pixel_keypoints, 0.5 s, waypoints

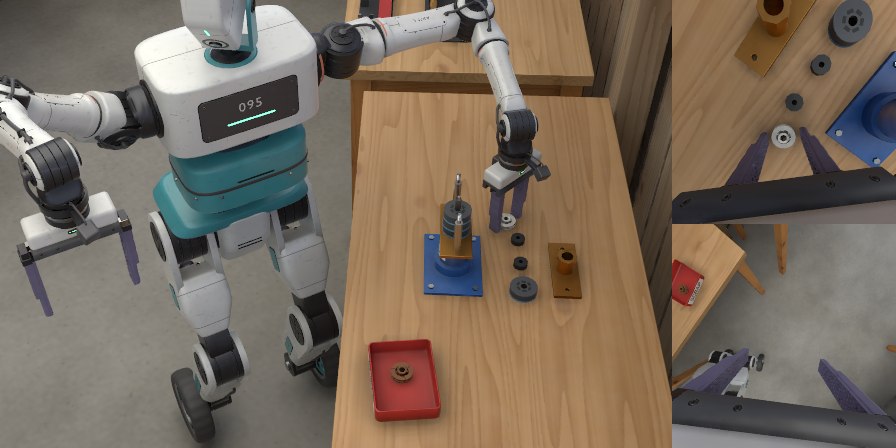R -380 102 1484, 2 71 70, -89 33 -31, 128. L 370 -11 2087, 2 71 70, -76 47 -45, 58. Camera 2301, -2 -71 -70

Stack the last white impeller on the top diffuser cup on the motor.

R240516500301572500209622500 L673427498659497501676479496
